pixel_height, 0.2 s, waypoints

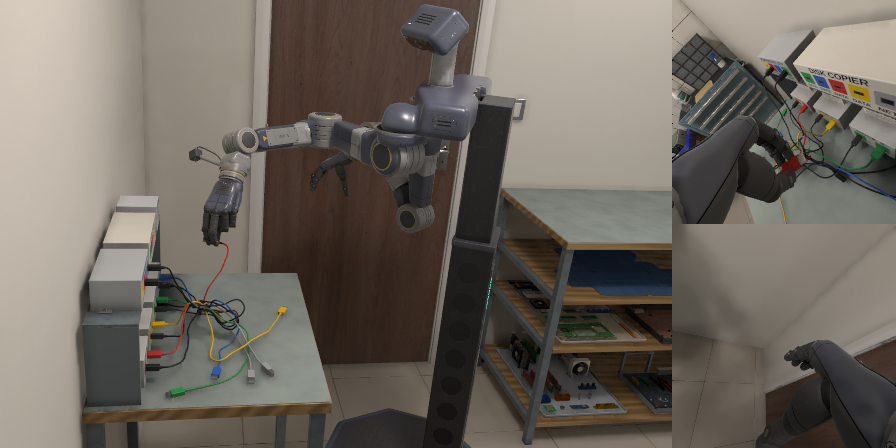R 33 700 2129, 0 100 0, -95 0 30, 96, tips 15 -12 123, 21 106 124, 4 106 125, -13 107 122, -28 104 102. L -237 622 1473, -3 100 -3, 17 3 99, 11, tips 14 -35 124, 23 -61 125, 6 -61 125, -10 -43 56, -22 -42 51. Base. Camera 834, 3 36 93, 100 -8 0

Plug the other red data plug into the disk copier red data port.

R329189133500500500500 L210236219500482503489t502478491i499510497m499511495r500501500l500500500 B500500500
